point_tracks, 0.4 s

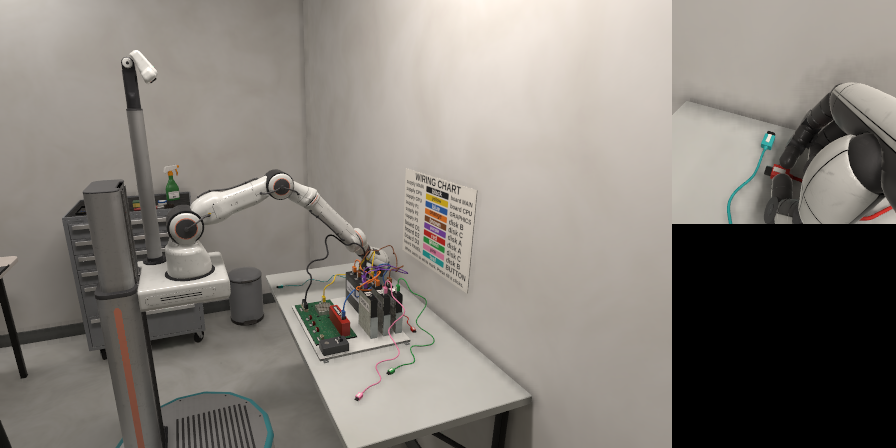R 165 229 1959, -13 73 67, 95 -9 28, 0, tips 24 50 154, 26 80 157, 9 62 94, -14 58 84, -30 58 76. Base. Camera 814, -1 -96 -29
0: (375.0, 254.2, 1.879)
1: (368.0, 271.8, 1.957)
2: (372.0, 271.3, 1.962)
3: (0.024, 0.050, 0.154)
4: (0.026, 0.080, 0.157)
5: (0.009, 0.062, 0.094)
6: (-0.014, 0.058, 0.084)
7: (-0.030, 0.058, 0.076)
base: (0.000, 0.000, 0.000)

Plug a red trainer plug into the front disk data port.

0: (373.1, 239.5, 1.874)
1: (365.0, 254.2, 1.965)
2: (369.0, 253.8, 1.970)
3: (0.026, 0.066, 0.146)
4: (0.029, 0.063, 0.147)
5: (0.009, 0.064, 0.089)
6: (-0.014, 0.061, 0.079)
7: (-0.030, 0.059, 0.073)
